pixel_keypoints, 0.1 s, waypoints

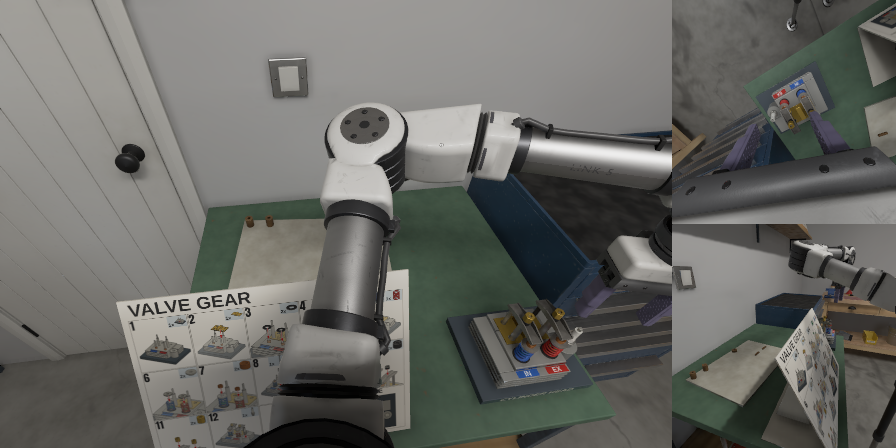R 385 119 442, 0 71 70, -99 -11 11, 70. Base. Camera 657, 0 -71 -70

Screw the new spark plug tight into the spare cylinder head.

done
